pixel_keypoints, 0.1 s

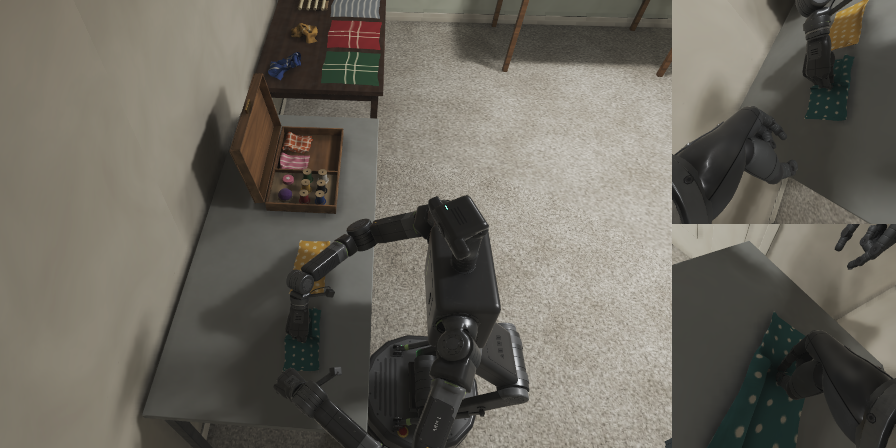R -111 394 1634, 1 61 79, -9 79 -61, 0, tips 14 41 122, 17 54 123, 7 45 62, -10 43 55, -22 42 51. L -117 490 1381, 3 62 79, 65 58 -48, 22, tips 15 -21 124, 15 -73 125, 6 -43 74, -10 -40 66, -21 -39 60. Base. Camera 2336, -2 -62 -78

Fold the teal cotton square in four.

R465643500468662500467670501t504521491i504479490m500499500r500500500l500500501 L456723500465755499454735502t500501500i499500500m500500500r500500500l500500500 B500500500
